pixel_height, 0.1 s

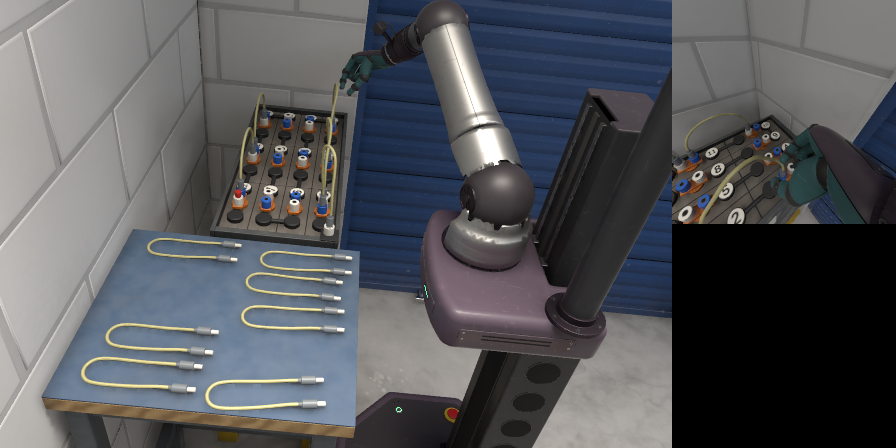R 84 625 1409, -47 84 -27, -50 0 86, 12, tips 15 28 124, 15 65 125, 7 44 74, -10 40 66, -22 39 59. Base. Camera 792, 5 61 79, 100 -9 0

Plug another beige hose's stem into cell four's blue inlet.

R353076225496498495501t500500500i500500500m500500500r500500500l501500501
